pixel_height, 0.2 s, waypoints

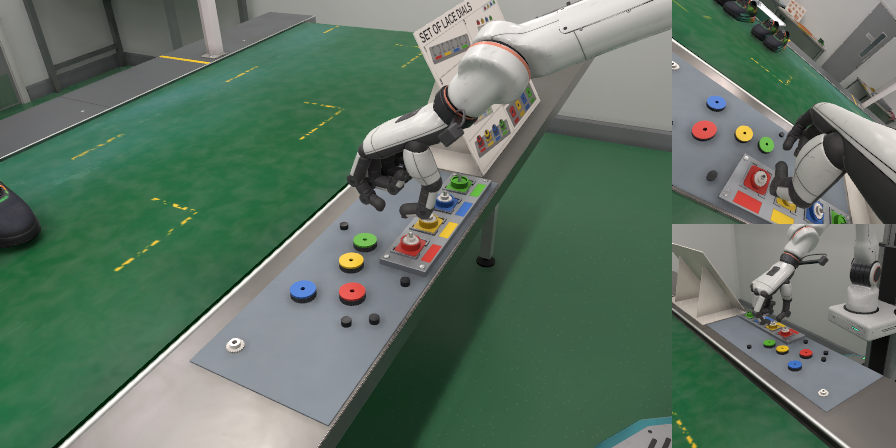R 62 494 781, -2 100 2, -85 -3 52, 11, tips 24 43 155, 25 90 157, 9 62 105, -14 57 94, -30 55 84. Camera 551, -3 55 84, 100 6 0

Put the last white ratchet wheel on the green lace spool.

R370226057500500501501t500500500i500500500m500500500r500500499l500500500
